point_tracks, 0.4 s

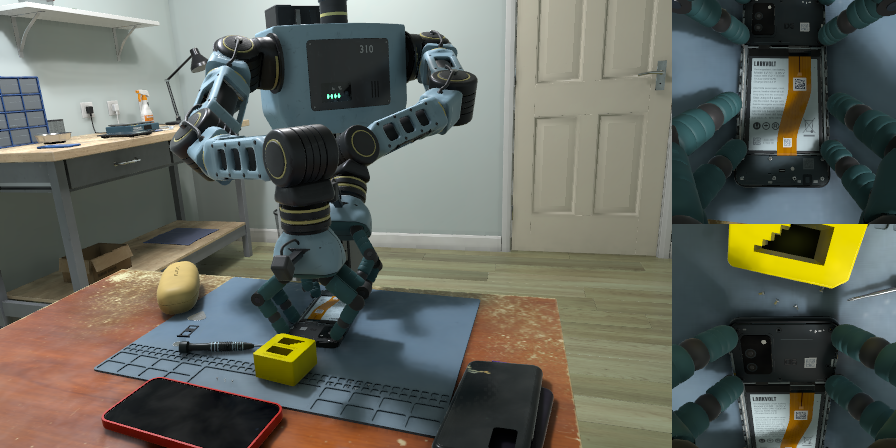R -26 134 636, 7 96 26, -96 -1 29, 53, tips 19 -34 118, 19 35 118, -19 35 118, -19 -35 118. L -1 89 721, -12 92 -36, -96 -1 29, 54, tips 19 35 131, 19 -35 131, -19 -35 131, -19 35 132. Camera 304, -7 -96 -26
0: (306.5, 238.1, 0.605)
1: (342.1, 331.4, 0.625)
2: (287.2, 327.2, 0.646)
3: (0.019, -0.034, 0.118)
4: (0.019, 0.035, 0.118)
5: (-0.019, 0.035, 0.118)
6: (-0.019, -0.035, 0.118)
10: (344.0, 208.6, 0.764)
11: (310.2, 284.3, 0.731)
12: (359.6, 286.7, 0.710)
13: (0.019, 0.035, 0.131)
14: (0.019, -0.035, 0.131)
15: (-0.019, -0.035, 0.131)
16: (-0.019, 0.035, 0.132)

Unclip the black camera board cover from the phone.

0: (307.0, 245.5, 0.606)
1: (342.2, 338.2, 0.627)
2: (287.9, 333.8, 0.648)
4: (0.019, 0.034, 0.117)
5: (-0.019, 0.034, 0.117)
10: (344.9, 214.4, 0.765)
11: (311.2, 290.3, 0.732)
12: (361.0, 292.9, 0.711)
15: (-0.019, -0.036, 0.132)
16: (-0.019, 0.037, 0.133)
